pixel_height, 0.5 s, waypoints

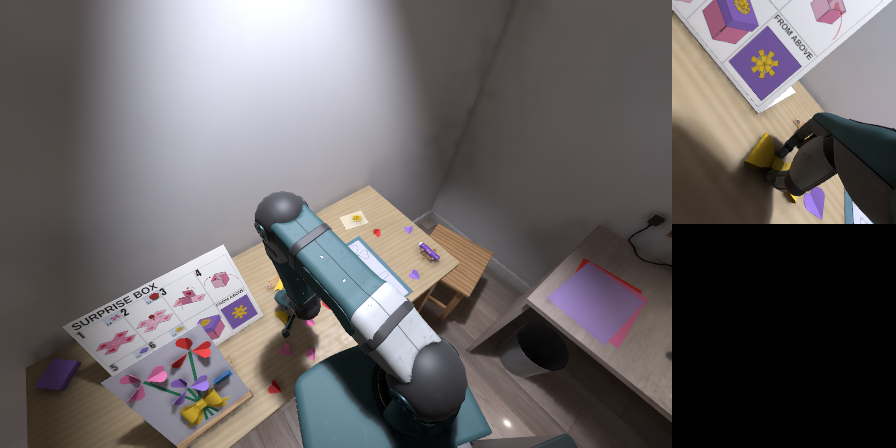R -168 949 382, 2 100 2, -72 0 70, 12, tips 16 28 124, 16 67 125, 7 44 67. Base. Camera 962, 0 78 63, 100 0 0

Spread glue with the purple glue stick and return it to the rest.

R288304045500503500502t500498500i500501500m500499505 B500500500
